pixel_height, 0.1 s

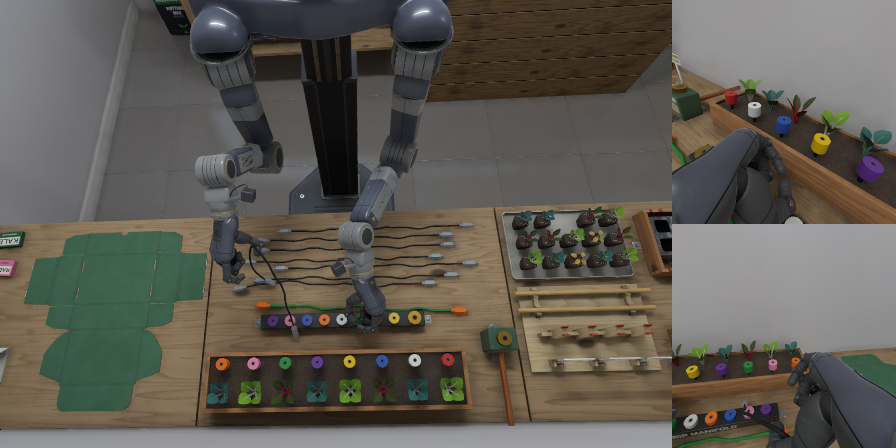R -243 911 257, 45 84 -31, -45 -8 -89, 31, tips 17 15 107, 16 79 108, 6 44 74, -10 40 66, -21 39 60. L -8 1061 141, -42 71 -56, -78 2 62, 0, tips 17 -36 107, 19 -58 108, 7 -43 74, -10 -40 66, -21 -39 60. Base. Camera 1143, -5 93 37, 100 5 0

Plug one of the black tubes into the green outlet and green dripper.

R251267232500500500500t500498498i500500500r500500500l499500500 L354326083t500500500i500500500m500500500r500500500l500500500 B500500500
